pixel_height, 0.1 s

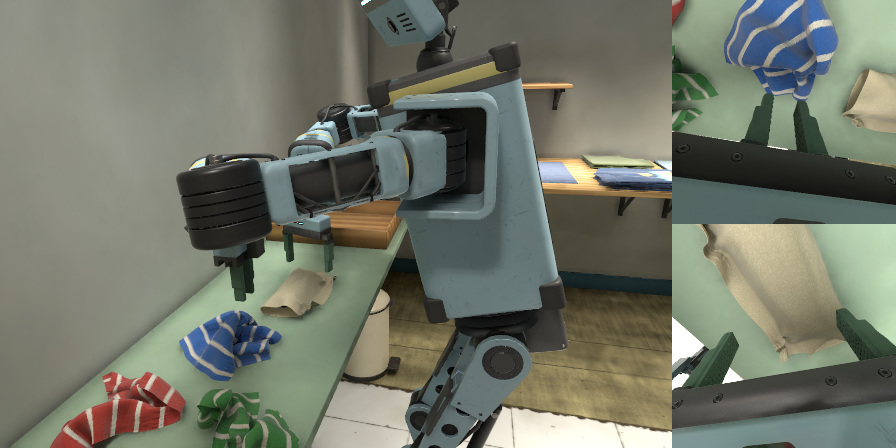R -82 465 1088, 0 100 0, -82 0 57, 110. L -190 415 835, 1 100 0, 29 0 96, 24. Base. Camera 548, -1 32 95, 100 3 0

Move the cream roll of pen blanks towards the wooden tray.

R303262083500483500500 L232292135500500500500 B500500500
